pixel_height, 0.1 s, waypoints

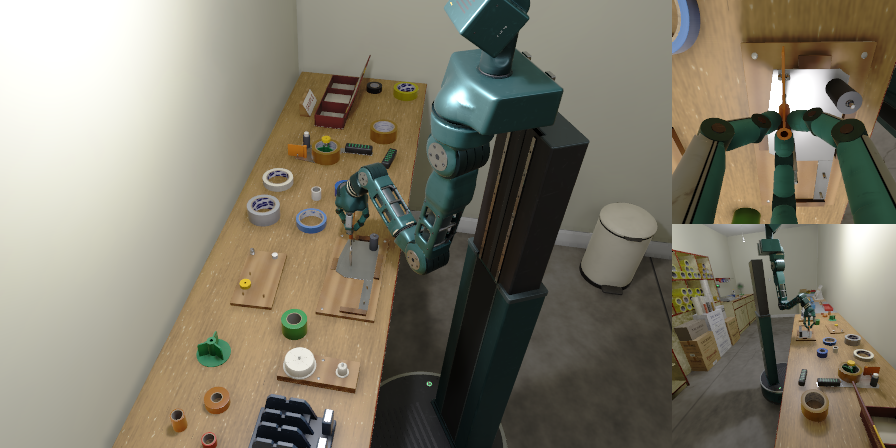R 57 1191 1350, 1 100 2, 75 1 -66, 7, tips 0 -12 152, 11 6 152, -10 6 152. Base. Camera 1290, 1 66 75, 100 -1 0

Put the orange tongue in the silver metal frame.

R350227096499499500493t500510495i489491493m511493494 B500500500
